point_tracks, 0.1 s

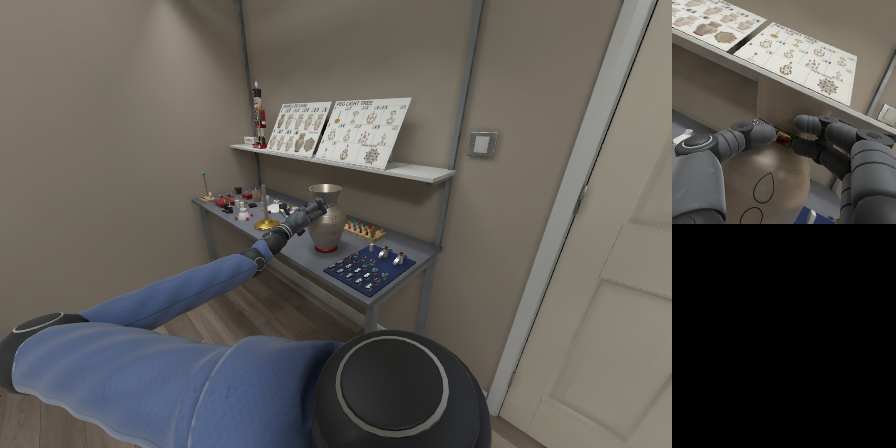R -74 -82 1014, 53 -56 64, 71 -11 -69, 20, tips 0 -22 158, 15 21 160, -15 21 160. Base. Head -72 22. Camera 1285, 0 -92 -38
0: (297.2, 219.0, 0.937)
1: (312.8, 203.1, 1.027)
2: (319.5, 201.4, 1.000)
3: (0.000, -0.022, 0.158)
4: (0.015, 0.021, 0.160)
5: (-0.015, 0.021, 0.160)
base: (0.000, 0.000, 0.000)
head: (-1.259, 0.390)

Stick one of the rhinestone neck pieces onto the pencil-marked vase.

0: (296.6, 219.7, 0.938)
1: (312.3, 203.7, 1.028)
2: (319.2, 201.9, 1.000)
3: (0.000, -0.022, 0.159)
4: (0.015, 0.020, 0.160)
head: (-1.258, 0.390)
